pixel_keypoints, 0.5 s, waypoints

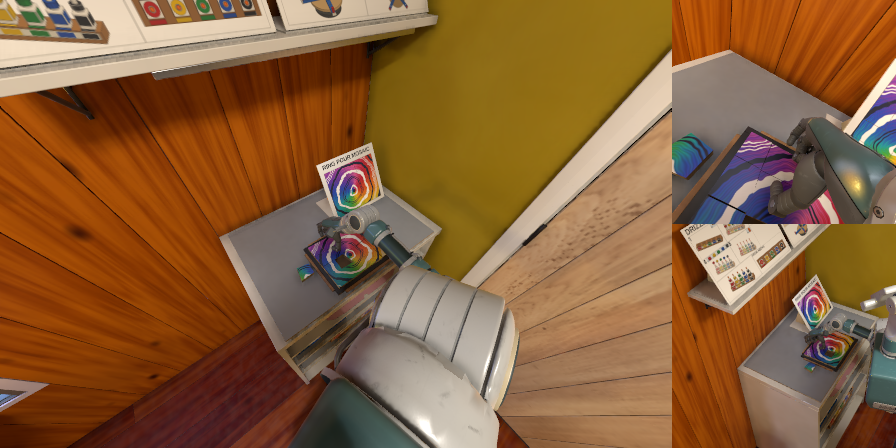R -33 67 816, -19 73 66, -61 -61 50, 37, tips 15 10 111, 16 81 111, 6 44 74, -10 40 65, -21 39 59. Base. Head -53 49. Camera 1557, 0 -65 -76

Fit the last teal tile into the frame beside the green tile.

R482500408484543428477528424t500503498i500500500m500500500r500500501l501500500 B500500500 E500499
